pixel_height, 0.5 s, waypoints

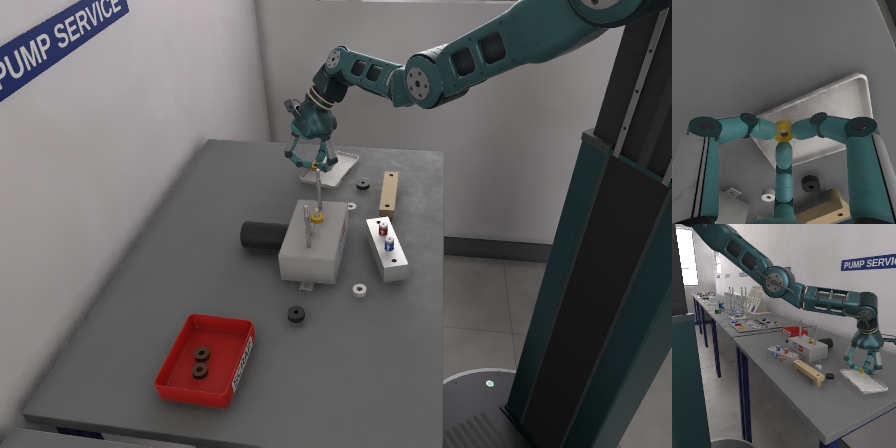R -64 665 1051, 0 100 0, 99 0 16, 18, tips 0 -18 136, 15 9 136, -14 8 136. Base. Camera 687, -2 62 78, 100 3 0

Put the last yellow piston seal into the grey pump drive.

R313122134500501500486t500503498i496497498m504497498 B500500500
